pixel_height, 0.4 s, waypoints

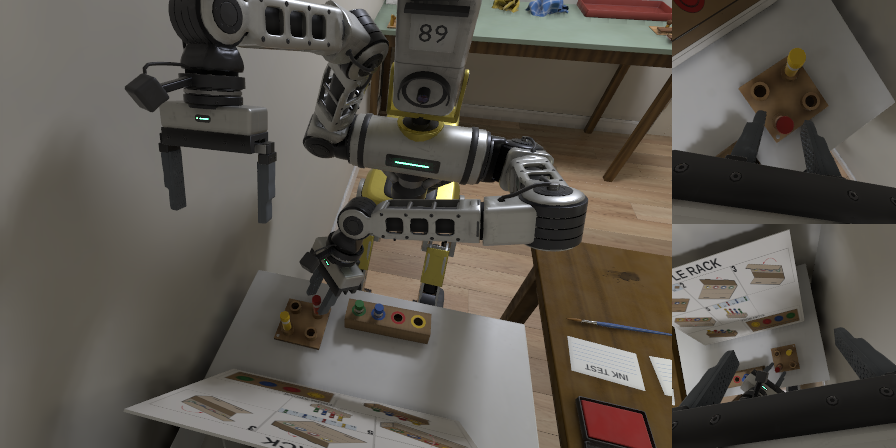R -150 304 324, -8 90 -43, -97 3 24, 110. L -46 624 385, -37 90 -20, -48 0 87, 41. Base. Camera 689, -1 72 69, 100 2 0

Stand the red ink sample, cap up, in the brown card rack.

R219204384 L317298065500500499476 B499500500
